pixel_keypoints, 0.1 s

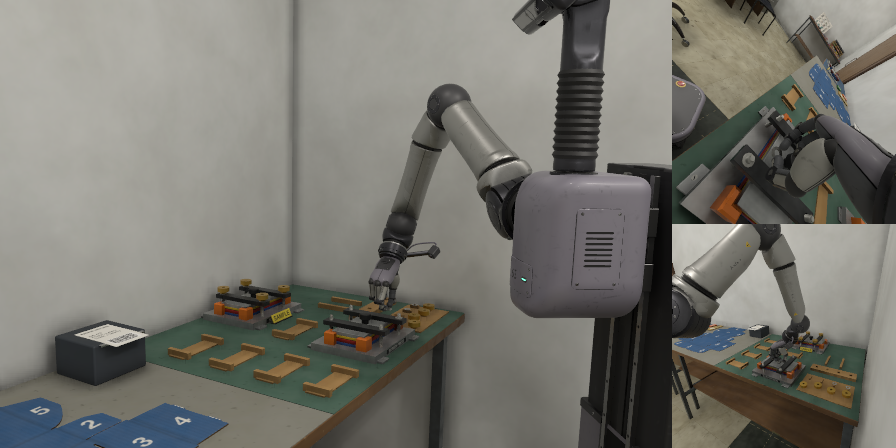R 109 189 1333, -2 99 15, -50 12 -86, 5, tips 15 26 90, 16 49 91, 5 38 54, -8 36 48. Base. Camera 1307, 2 -99 -15

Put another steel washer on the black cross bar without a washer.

R545556455546638453542641457t500505498i501497499m500500500r500500500 B500500500
